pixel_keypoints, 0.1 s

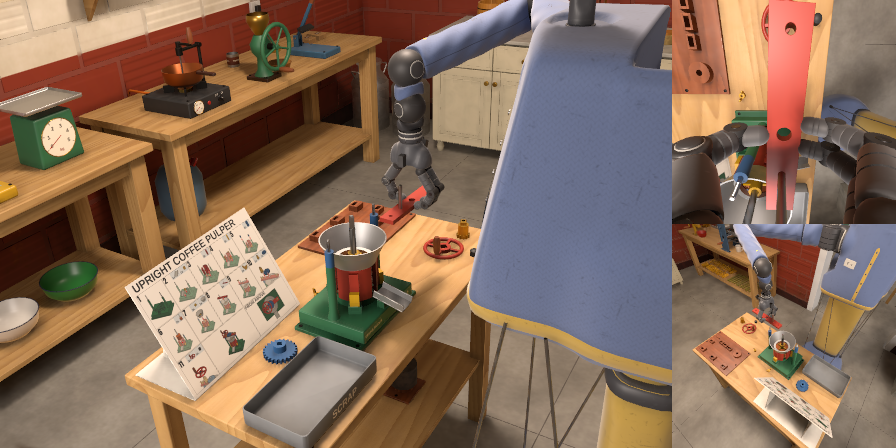R 198 -54 1814, 7 88 47, 80 23 -55, 34, tips 0 -29 158, 15 28 159, -15 28 159. Base. Camera 1057, -6 -88 -47

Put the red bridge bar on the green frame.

R561401473556464472570468476t500515493i500488495m500488495 B500500500
